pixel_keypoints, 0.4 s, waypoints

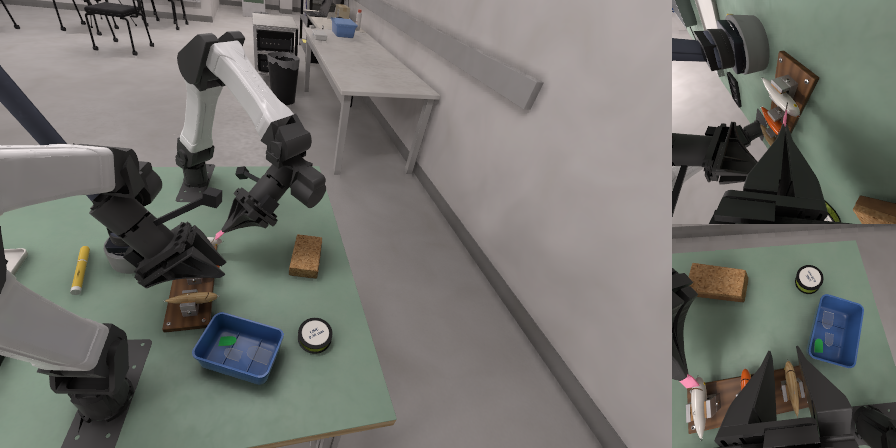R -207 75 584, 49 69 53, 22 49 -84, 32. L -237 8 711, -63 78 -6, 59 52 62, 0. Camera 567, 11 -76 -64

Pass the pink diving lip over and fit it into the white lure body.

R332491500 L425441501393508498387502504
